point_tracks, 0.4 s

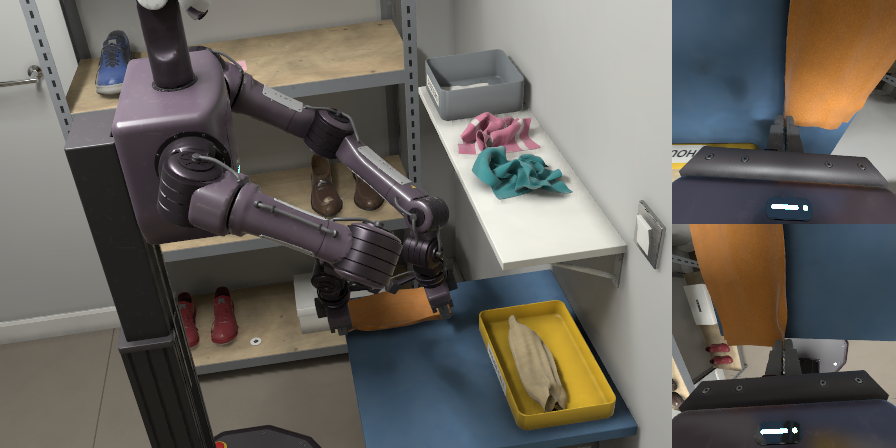R 14 231 1744, 13 64 76, 15 75 -65, 2. L 242 197 1756, 31 69 66, -15 -65 75, 3. Base. Camera 1207, -9 -82 -57
0: (334.2, 296.6, 1.653)
1: (340.4, 323.0, 1.752)
2: (341.9, 331.3, 1.737)
10: (431.3, 276.7, 1.677)
11: (442.2, 307.6, 1.765)
12: (444.8, 315.1, 1.748)
base: (0.000, 0.000, 0.000)

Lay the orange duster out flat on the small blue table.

0: (336.2, 308.1, 1.629)
1: (342.4, 334.6, 1.726)
2: (343.8, 342.3, 1.714)
10: (433.4, 285.8, 1.657)
11: (445.1, 318.5, 1.741)
12: (448.0, 326.7, 1.721)
